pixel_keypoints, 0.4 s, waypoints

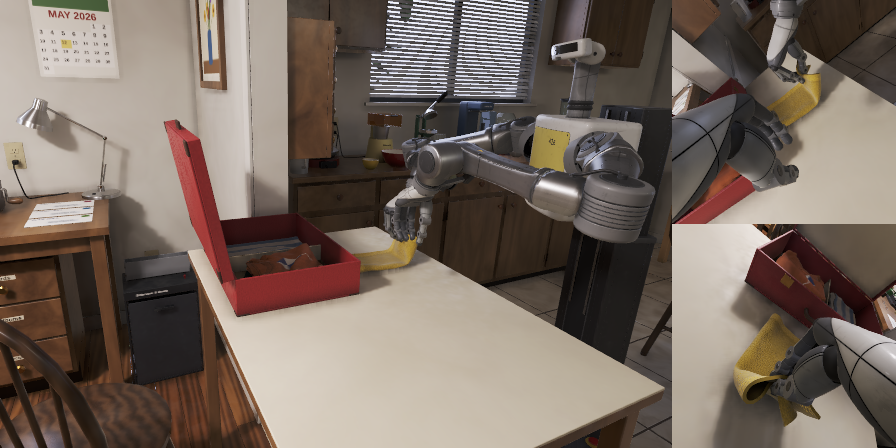R 198 39 1370, 4 94 33, -92 17 -35, 0, tips 16 37 135, 26 51 135, 7 53 136, -11 51 131. L 199 33 1123, 0 97 23, 39 22 -90, 30, tips 15 -27 134, 25 -74 135, 6 -74 135, -12 -74 132. Base. Camera 522, 3 -95 -30

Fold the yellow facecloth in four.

R554461488556517488551518488t505535484i494484492m499489494r500501500 L579448500582521503573515497t500501500i500500500m500499500r500500500 B500500500
